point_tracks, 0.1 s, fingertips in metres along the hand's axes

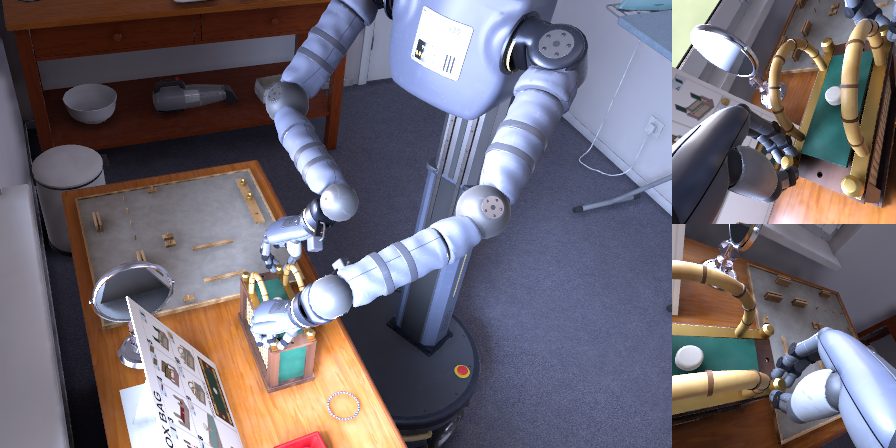R -116 89 1470, -9 74 66, -97 -23 12, 9, tips 15 35 124, 24 60 125, 6 59 125, -10 41 57, -22 41 52. L -115 222 1323, -9 74 67, 92 32 -24, 9, tips 15 -35 124, 24 -58 126, 6 -59 125, -10 -42 56, -22 -41 51. Base. Camera 1202, 9 -74 -67
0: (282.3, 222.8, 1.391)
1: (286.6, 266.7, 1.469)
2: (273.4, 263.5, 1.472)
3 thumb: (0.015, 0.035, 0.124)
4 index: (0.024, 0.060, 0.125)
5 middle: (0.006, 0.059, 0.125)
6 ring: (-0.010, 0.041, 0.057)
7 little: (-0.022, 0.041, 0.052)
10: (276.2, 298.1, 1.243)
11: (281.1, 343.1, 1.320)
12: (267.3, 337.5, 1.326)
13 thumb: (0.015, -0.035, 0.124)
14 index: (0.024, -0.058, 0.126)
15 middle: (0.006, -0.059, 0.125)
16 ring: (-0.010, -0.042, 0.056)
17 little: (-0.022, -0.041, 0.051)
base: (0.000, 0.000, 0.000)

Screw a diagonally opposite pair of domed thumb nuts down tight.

0: (282.3, 222.9, 1.391)
1: (284.4, 266.3, 1.469)
2: (275.3, 264.1, 1.472)
3 thumb: (0.016, 0.046, 0.121)
4 index: (0.023, 0.056, 0.123)
5 middle: (0.006, 0.054, 0.122)
6 ring: (-0.010, 0.042, 0.056)
7 little: (-0.022, 0.042, 0.051)
10: (276.2, 297.9, 1.242)
11: (279.0, 342.1, 1.320)
12: (269.5, 338.3, 1.325)
13 thumb: (0.016, -0.044, 0.121)
14 index: (0.022, -0.052, 0.124)
15 middle: (0.006, -0.056, 0.123)
16 ring: (-0.010, -0.044, 0.055)
17 little: (-0.021, -0.041, 0.051)
